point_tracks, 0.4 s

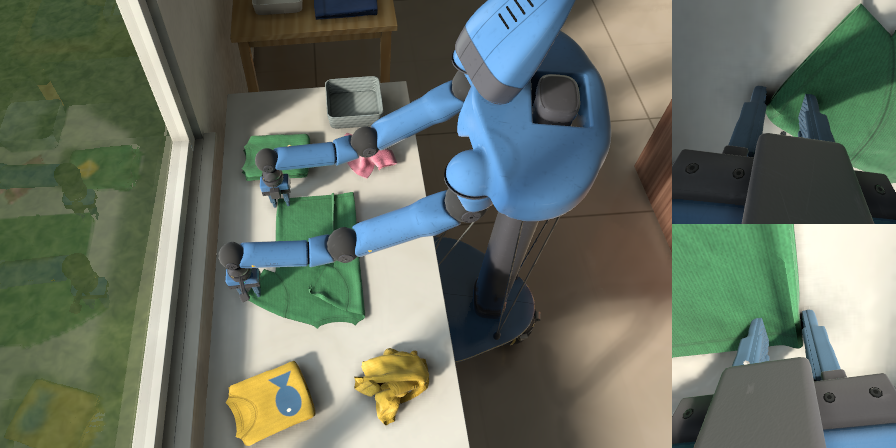R -189 -77 2077, 13 56 82, -99 11 8, 36. L -266 214 1883, 13 56 82, 99 -11 -8, 35. Base. Camera 1676, -5 -56 -83
0: (273.0, 179.5, 1.978)
1: (288.2, 199.9, 2.075)
2: (272.4, 201.8, 2.079)
10: (240.4, 272.5, 1.784)
11: (258.8, 290.3, 1.881)
12: (241.7, 292.2, 1.885)
base: (0.000, 0.000, 0.000)

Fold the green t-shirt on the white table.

0: (274.6, 180.0, 1.980)
1: (288.0, 200.5, 2.077)
2: (276.5, 201.9, 2.081)
10: (242.5, 273.3, 1.788)
11: (259.6, 291.0, 1.884)
12: (245.7, 292.6, 1.888)
